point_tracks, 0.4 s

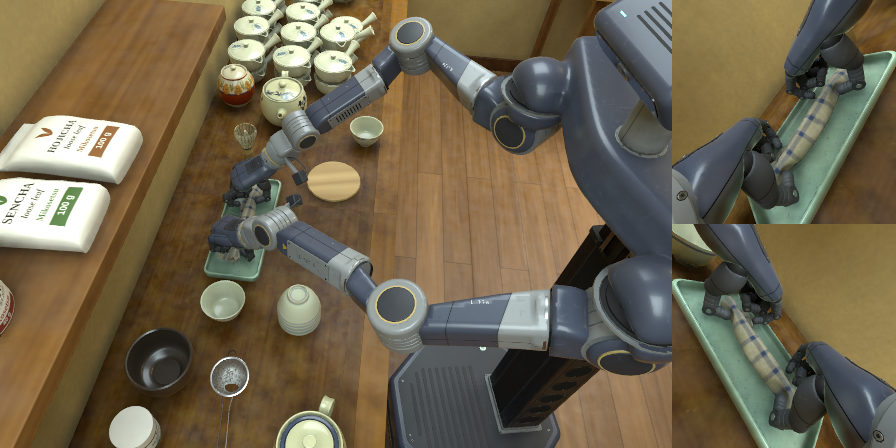R -213 -47 1223, -17 61 77, -93 17 -34, 20, tips 17 22 107, 17 72 108, 6 44 74, -10 41 66, -21 39 60. L -229 56 1144, -16 58 80, 81 54 -22, 21, tips 17 -22 107, 17 -72 108, 6 -44 74, -10 -40 66, -22 -40 59. Base. Camera 952, 3 -61 -79
0: (248.6, 169.0, 1.130)
1: (254.7, 202.3, 1.229)
2: (238.2, 204.9, 1.216)
3: (0.017, 0.022, 0.107)
4: (0.017, 0.072, 0.108)
5: (0.006, 0.044, 0.074)
6: (-0.010, 0.041, 0.066)
7: (-0.021, 0.039, 0.060)
10: (233.1, 216.6, 1.048)
11: (239.9, 252.9, 1.139)
12: (225.9, 242.9, 1.149)
13: (0.017, -0.022, 0.107)
14: (0.017, -0.072, 0.108)
15: (0.006, -0.044, 0.074)
16: (-0.010, -0.040, 0.066)
17: (-0.022, -0.040, 0.059)
base: (0.000, 0.000, 0.000)

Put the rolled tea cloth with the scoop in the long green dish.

0: (247.5, 154.1, 1.094)
1: (254.8, 189.9, 1.193)
2: (237.7, 192.6, 1.180)
4: (0.017, 0.072, 0.107)
5: (0.006, 0.044, 0.075)
10: (231.0, 202.2, 1.012)
11: (239.2, 241.2, 1.103)
12: (224.8, 231.1, 1.113)
14: (0.016, -0.072, 0.108)
16: (-0.010, -0.039, 0.065)
17: (-0.021, -0.040, 0.059)
